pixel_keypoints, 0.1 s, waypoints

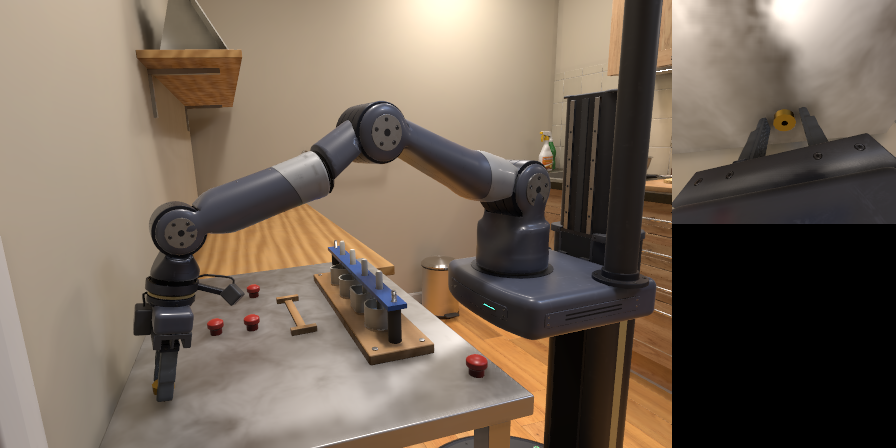R -247 226 590, -13 99 10, 46 15 -88, 45. Base. Camera 342, -6 -98 -20

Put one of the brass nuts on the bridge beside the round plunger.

R335613498326718500330751500 B500500500
